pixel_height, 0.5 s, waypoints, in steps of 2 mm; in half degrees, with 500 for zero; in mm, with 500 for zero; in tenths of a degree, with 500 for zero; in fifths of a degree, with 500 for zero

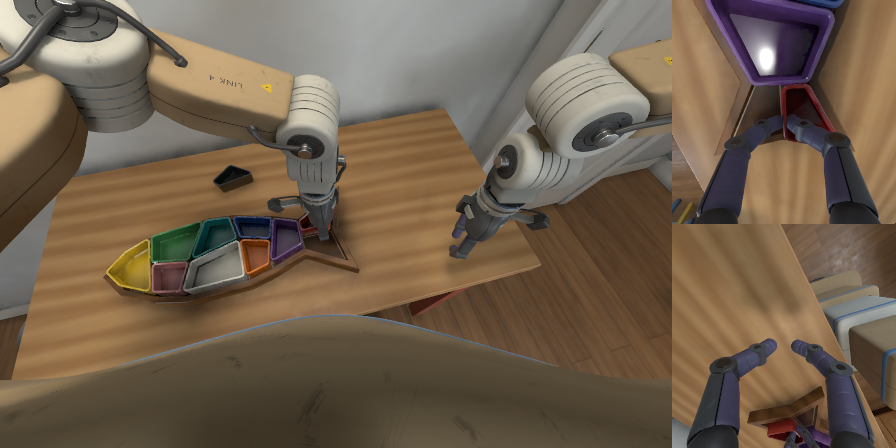R 234 489 212, 0 100 0, -35 0 -94, 16, tips 0 -16 146, 0 16 147. L -34 534 264, -1 100 4, -23 -4 97, 0, tips 0 9 145, 0 -7 146. Base. Head 0 63. Camera 1448, 0 89 45, 100 0 0

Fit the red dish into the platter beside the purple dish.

R455239479500500500501t500500500i500500500 L320226457500500500510t500505500i500493500 B500500500
